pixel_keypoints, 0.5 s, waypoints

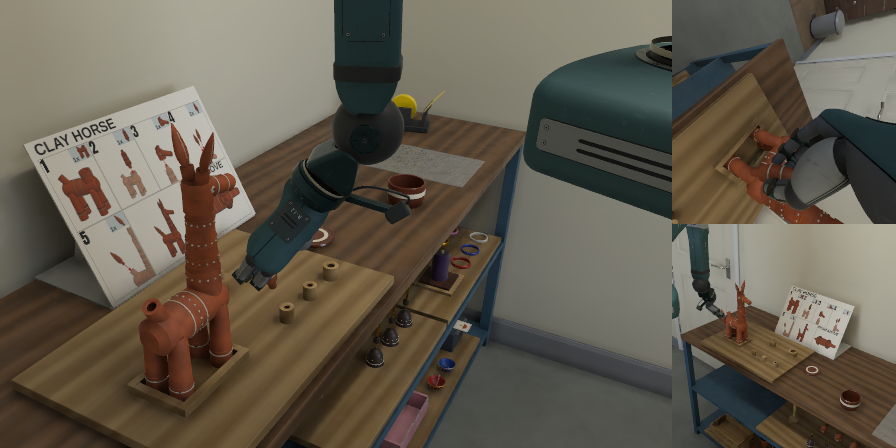R -86 56 818, -27 37 89, -66 60 -45, 15, tips 16 30 124, 21 61 125, 4 59 125. Base. Camera 648, 4 -89 -46

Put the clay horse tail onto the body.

R356529420344571423334591429t501512497i500492497m500496498 B500500500
